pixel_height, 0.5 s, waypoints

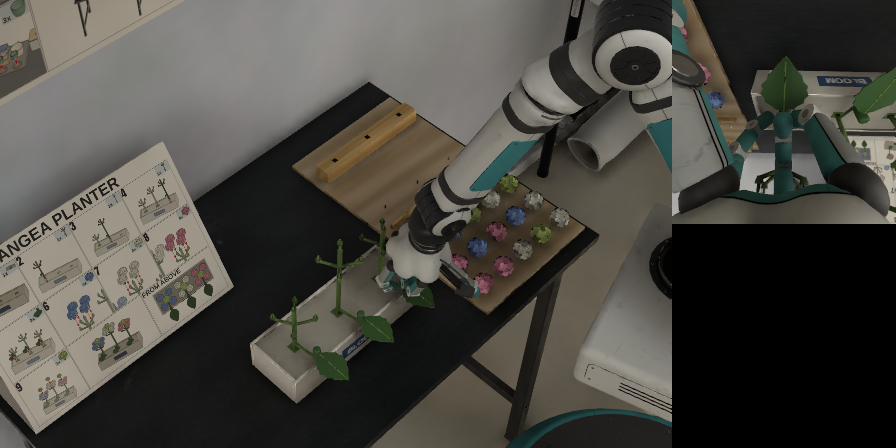R 110 1439 1108, -18 96 19, -97 -21 12, 89, tips 0 -118 127, -7 3 132, 12 16 146, 11 -16 109, -20 -6 147. Base. Camera 1545, 0 76 65, 100 0 0

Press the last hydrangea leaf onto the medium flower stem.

R407269141500500500506t500500500i499500499m506508500r500501502l492497499 B500500500
